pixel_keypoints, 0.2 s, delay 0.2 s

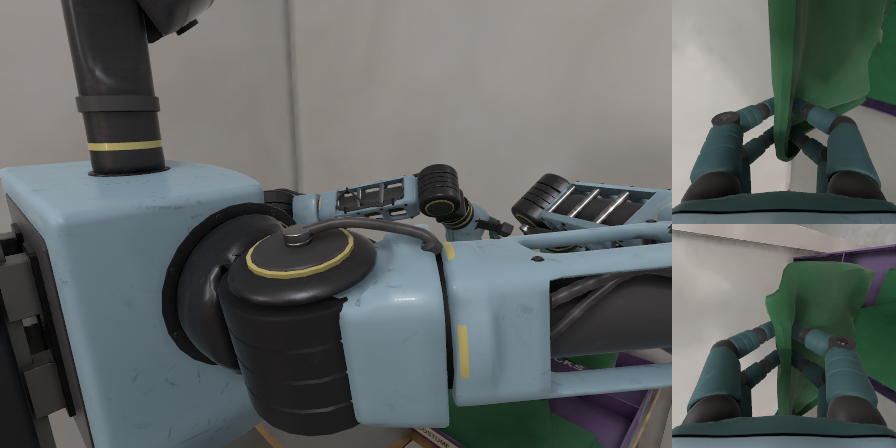R 411 78 657, 59 45 67, -45 87 -19, 3, tips 19 -11 129, 19 8 128, -19 10 129, -19 -8 128. L 297 47 779, 59 45 67, -45 87 -19, 3, tips 18 11 129, 19 -8 129, -19 -10 129, -19 10 129. Base. Camera 574, -3 -96 -27

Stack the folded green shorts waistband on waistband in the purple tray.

R731538533745570528743584530t500516492i500477487m500476486r500524486 L632506530652548527654537526t500485493i500524486m500524486r500475485 B500500500
